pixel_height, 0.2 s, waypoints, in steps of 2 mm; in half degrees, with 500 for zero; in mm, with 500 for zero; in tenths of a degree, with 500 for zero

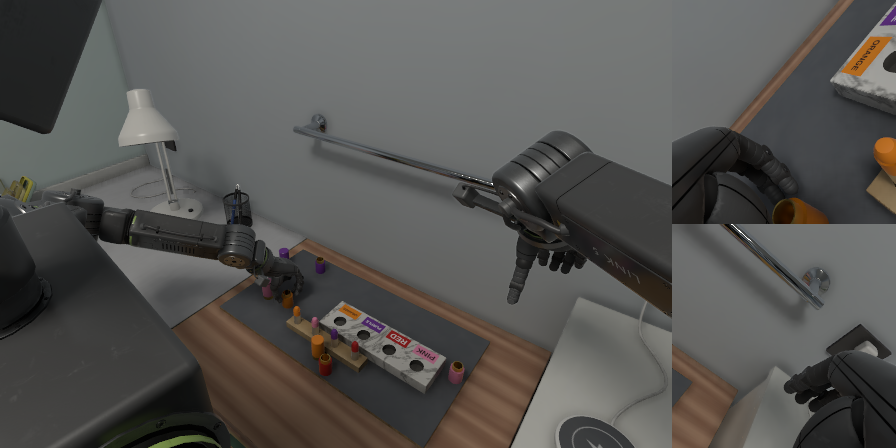R 247 345 410, 0 100 0, 72 0 70, 81, tips 13 -10 103, 18 89 104, 3 90 105, -11 90 102, -24 88 86. L -121 657 727, 0 100 0, -78 0 -63, 30, tips 13 -18 104, 20 -61 105, 5 -61 105, -8 -34 56, -18 -33 50. Base. Camera 1478, -1 54 84, 100 1 0

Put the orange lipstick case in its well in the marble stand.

R531277567 L287295409500500500492t500496500i500505500m500505500r500500501l500500500 B500500500
